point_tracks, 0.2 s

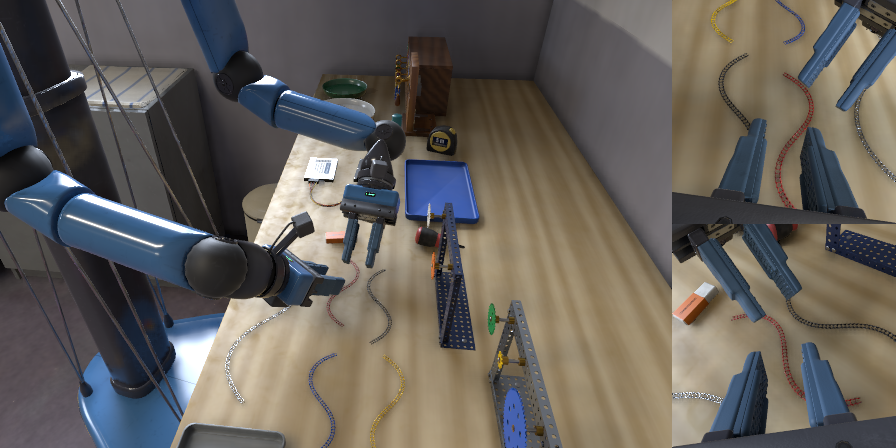R -14 90 748, 60 16 78, 67 44 -60, 30. L 39 58 790, -23 94 -26, -96 -17 24, 30. Base. Camera 566, -1 -80 -60
0: (274.2, 272.6, 0.654)
1: (316.6, 270.6, 0.763)
2: (336.8, 286.5, 0.733)
10: (372.4, 192.1, 0.821)
11: (343.5, 254.1, 0.796)
12: (371.8, 259.6, 0.784)
base: (0.000, 0.000, 0.000)

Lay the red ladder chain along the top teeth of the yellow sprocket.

0: (279.7, 277.4, 0.668)
1: (323.4, 276.9, 0.772)
2: (337.5, 287.8, 0.751)
10: (369.0, 200.7, 0.826)
11: (344.4, 263.4, 0.799)
12: (364.1, 267.3, 0.791)
